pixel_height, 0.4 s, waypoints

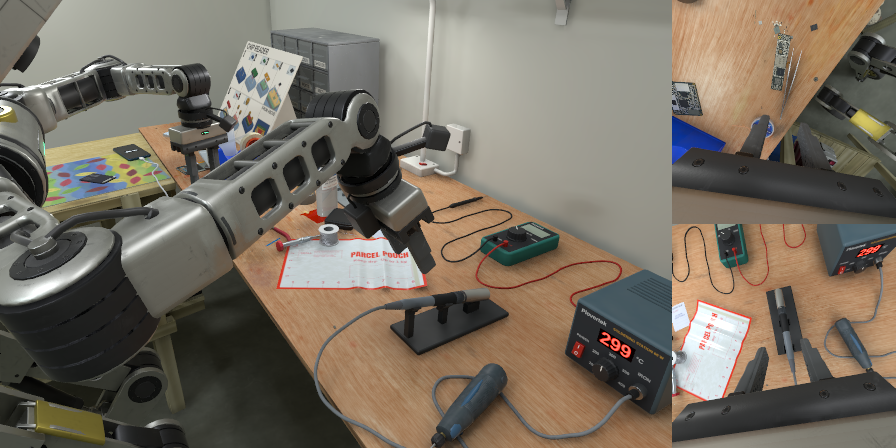R 91 318 537, 41 88 23, 49 0 -87, 45. L -293 393 994, 0 100 0, -67 0 -74, 41. Base. Camera 460, -1 46 89, 100 2 0

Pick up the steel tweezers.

R412260129500501500495 L205179062493500492471
